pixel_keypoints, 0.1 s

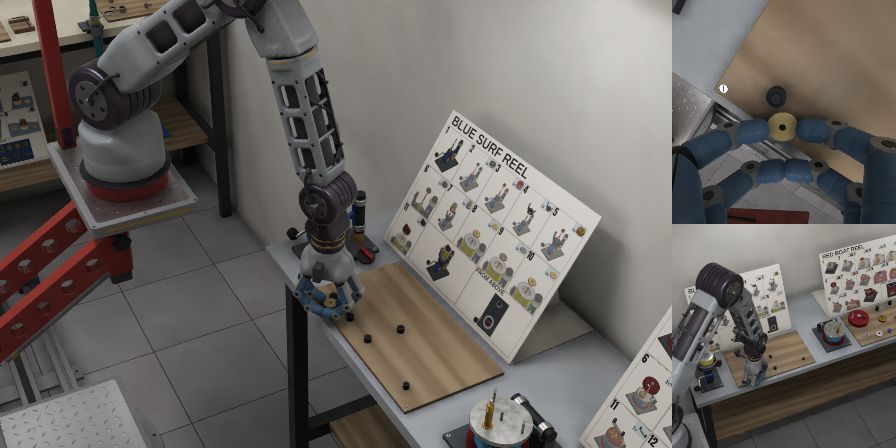R -16 158 1682, -1 82 58, 93 23 -30, 19, tips 19 -18 131, 18 17 131, -18 6 129, -18 -6 129. Base. Camera 1105, 1 -82 -58

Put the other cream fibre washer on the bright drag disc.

R491514491484592490496597493t500508496i500489495m500493496r500507496 B500500500
